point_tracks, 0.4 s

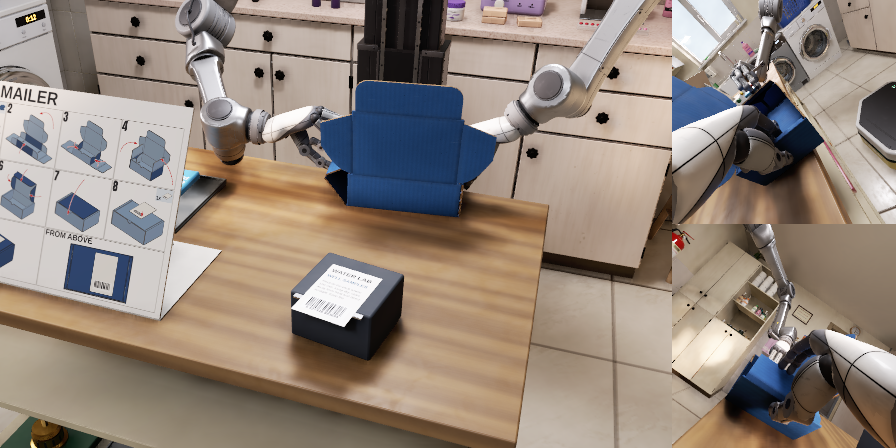R 10 -135 1284, 74 63 21, 64 -59 -49, 52, tips 13 17 134, 25 85 135, 7 85 135, -11 44 71. L 244 -76 1258, -11 86 49, 96 21 -16, 3, tips 19 -53 133, 25 -73 135, 7 -72 134, -11 -46 60. Base. Camera 1410, 1 -86 -51
0: (292.6, 109.5, 1.259)
1: (328.4, 163.8, 1.302)
2: (352.9, 139.4, 1.267)
3: (0.013, 0.017, 0.134)
4: (0.025, 0.085, 0.135)
5: (0.007, 0.085, 0.135)
6: (-0.011, 0.044, 0.071)
10: (480.1, 121.4, 1.199)
11: (472.3, 183.2, 1.256)
12: (460.0, 180.7, 1.260)
13: (0.019, -0.053, 0.133)
14: (0.025, -0.073, 0.135)
15: (0.007, -0.072, 0.134)
16: (-0.011, -0.046, 0.060)
base: (0.000, 0.000, 0.000)

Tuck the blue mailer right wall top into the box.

0: (312.7, 104.7, 1.246)
1: (338.2, 163.7, 1.296)
2: (367.4, 144.2, 1.265)
4: (0.025, 0.084, 0.135)
10: (478.9, 129.1, 1.206)
11: (471.4, 189.6, 1.265)
12: (460.6, 187.5, 1.268)
13: (0.023, -0.083, 0.116)
14: (0.023, -0.058, 0.130)
15: (0.006, -0.058, 0.129)
16: (-0.011, -0.047, 0.060)
